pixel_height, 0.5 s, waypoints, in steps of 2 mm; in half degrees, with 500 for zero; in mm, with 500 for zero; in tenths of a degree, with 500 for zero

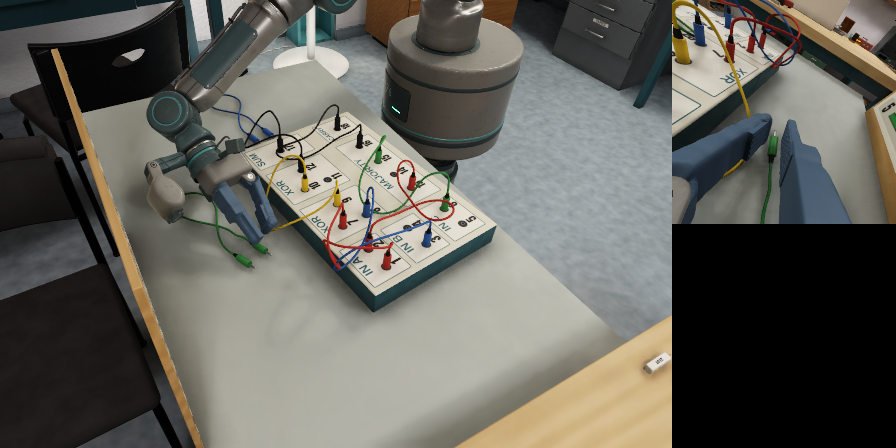R -114 601 591, 60 47 -65, -67 -14 -73, 17. Base. Camera 1402, 2 70 72, 100 -3 0

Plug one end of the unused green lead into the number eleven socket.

R256244389500499500500 B500500500
